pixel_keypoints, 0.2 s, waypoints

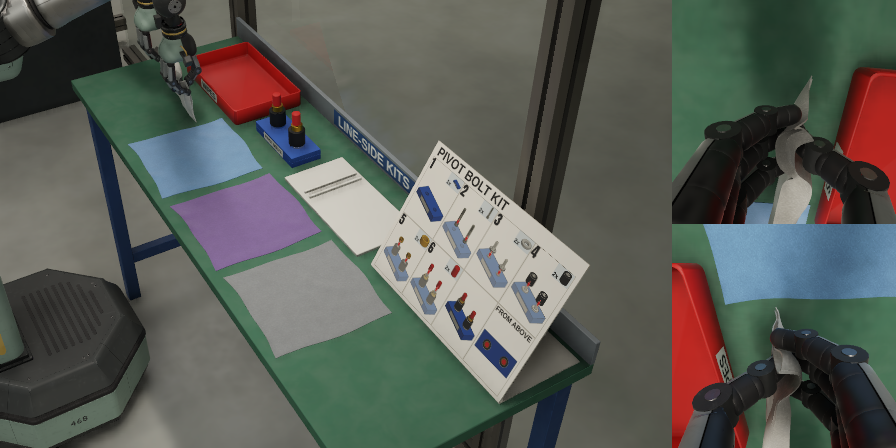R -381 -345 2157, 3 75 66, -87 35 -36, 0, tips 0 -4 142, 23 -1 143, 0 12 149, -23 2 144. L -470 -448 2279, 2 76 65, 85 -35 38, 0, tips 0 14 143, 23 4 143, 0 -3 147, -23 5 144. Base. Camera 1224, 0 -77 -64

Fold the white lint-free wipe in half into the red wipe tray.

R348232501359293502351297502t500510495i500500500m500484494r500500500 L322187502334247502327251502t500489495i500500500m500512495r500501500 B500500500
